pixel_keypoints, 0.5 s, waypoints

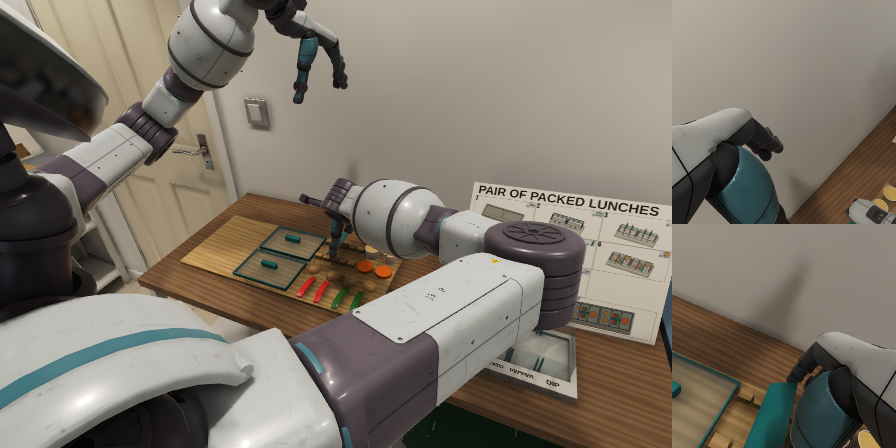R 19 42 1078, -13 74 66, 44 -55 71, 68, tips 21 -2 154, 22 118 155, 9 55 81. L -35 -314 862, 5 82 57, -66 45 -59, 119, tips 22 14 152, 30 -130 154, 6 -130 154. Base. Camera 716, -6 -82 -57

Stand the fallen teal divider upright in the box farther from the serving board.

R496459508499525497510502488t500505501i500496501m500500500 L479211501461308501502287501 B500500500
